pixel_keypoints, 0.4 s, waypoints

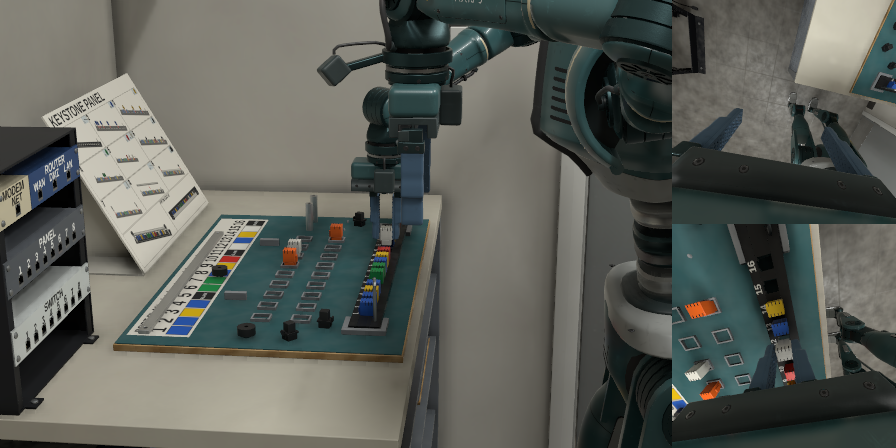R 83 11 1822, 1 95 30, 99 3 -13, 21. L 83 -29 1126, 2 96 30, 14 -30 95, 110. Base. Camera 1487, -2 -96 -30

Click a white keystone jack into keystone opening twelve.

R549410501542513500555514502 L579284500 B500500500
